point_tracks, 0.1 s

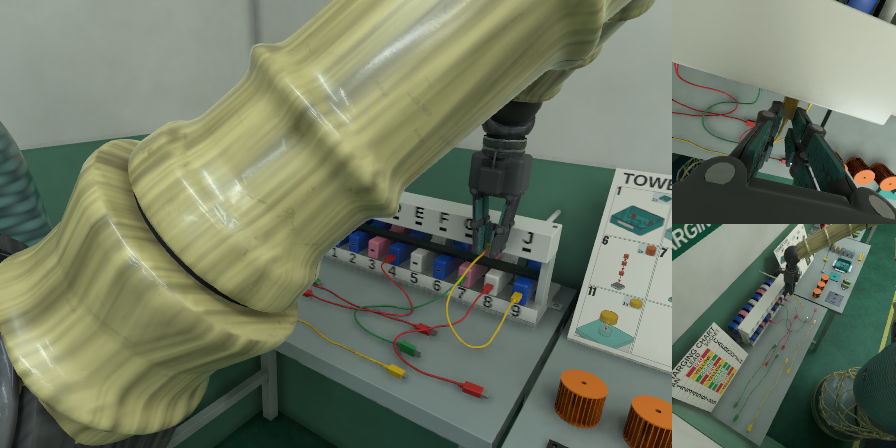R 254 29 757, -3 94 34, 80 22 -56, 15. Base. Camera 435, 2 -94 -34
0: (499.3, 169.5, 0.717)
1: (478.4, 238.3, 0.767)
2: (499.3, 243.4, 0.747)
base: (0.000, 0.000, 0.000)

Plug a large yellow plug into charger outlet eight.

0: (500.6, 168.4, 0.721)
1: (482.4, 237.2, 0.770)
2: (499.0, 241.1, 0.755)
